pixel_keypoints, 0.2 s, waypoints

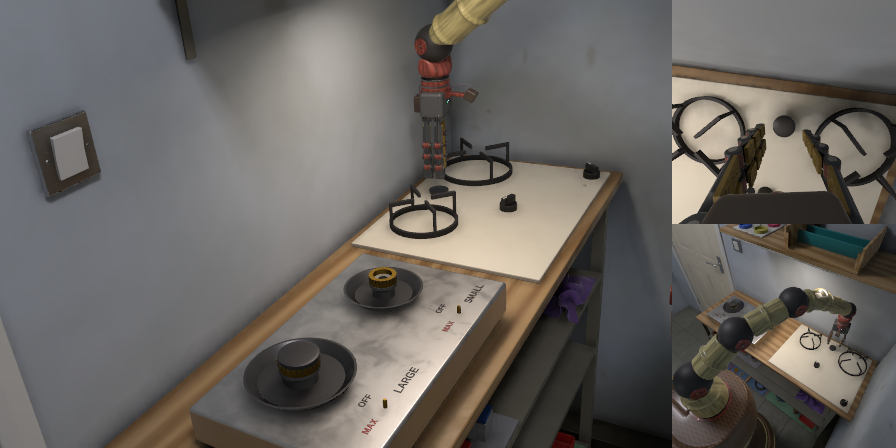R 236 -137 1652, 9 90 42, 37 -42 83, 60. Base. Camera 699, -10 -90 -43

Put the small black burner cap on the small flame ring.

R599341504596425505605406505
